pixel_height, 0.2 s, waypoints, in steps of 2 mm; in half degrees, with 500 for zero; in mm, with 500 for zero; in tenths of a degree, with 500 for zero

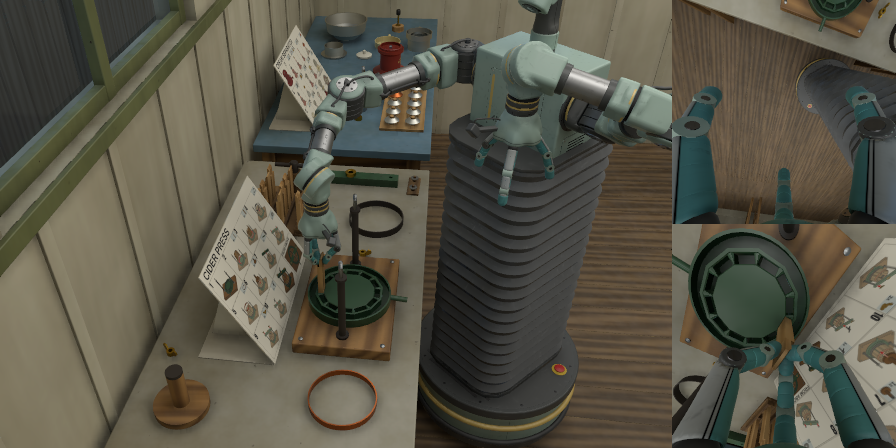R -65 1043 1260, 2 100 -1, -99 2 13, 2, tips 0 -11 146, 5 6 144, -5 6 144. L 334 714 1109, 0 100 0, -62 0 79, 142, tips 0 82 147, 71 -41 147, -71 -41 147. Base. Camera 1926, -1 60 80, 100 2 0

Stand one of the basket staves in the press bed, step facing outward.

R319258441500500500498t500507497i493495496m507495496 L509176606 B500500500
